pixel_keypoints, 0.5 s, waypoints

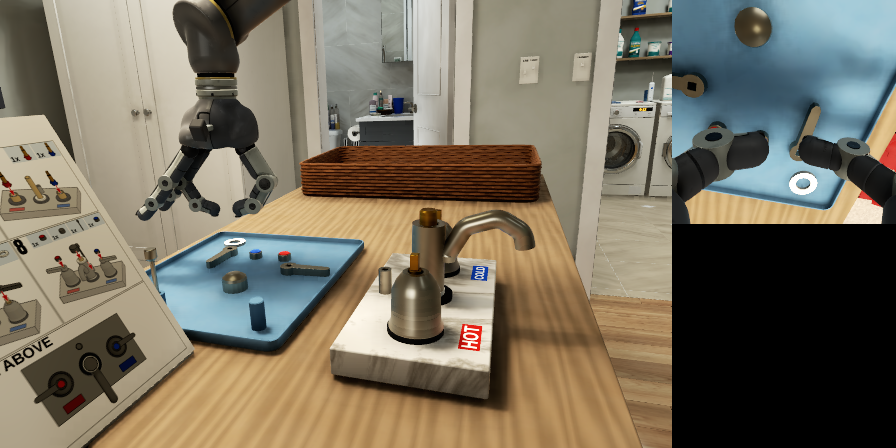R -171 -16 735, 1 96 28, -99 -2 11, 21, tips 0 -23 158, 30 119 162, 0 21 160, -30 118 163. Base. Camera 1117, -5 -96 -28

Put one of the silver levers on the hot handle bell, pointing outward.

R375393549391502545372500553t500500500i500506494m500500501r500507494 B500500500
